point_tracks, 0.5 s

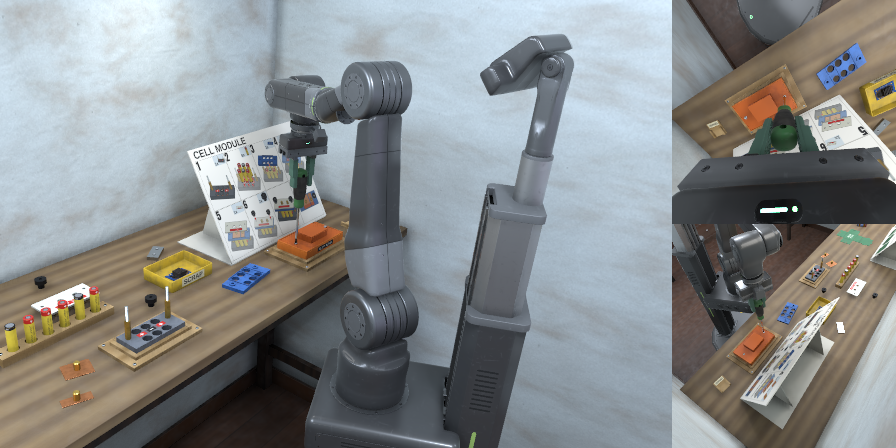R -87 -105 1556, -8 91 41, -85 15 -51, 31. Base. Camera 1587, 8 -91 -41
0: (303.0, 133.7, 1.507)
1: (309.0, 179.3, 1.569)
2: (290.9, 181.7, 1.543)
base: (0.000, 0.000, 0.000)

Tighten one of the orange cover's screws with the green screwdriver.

0: (302.2, 134.8, 1.507)
1: (305.8, 183.7, 1.546)
2: (292.4, 179.3, 1.566)
